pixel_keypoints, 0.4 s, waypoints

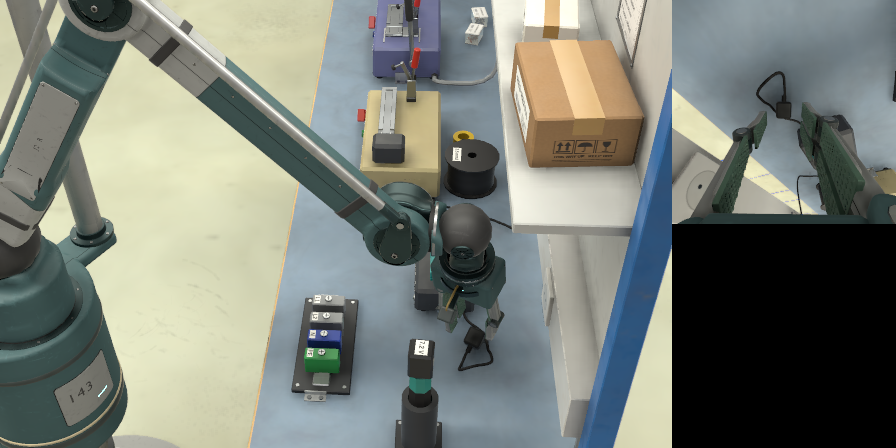R 250 177 1605, 17 55 82, -85 -34 41, 59. Camera 1296, -4 -75 -66

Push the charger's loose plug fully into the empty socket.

R633613524653670524620649521
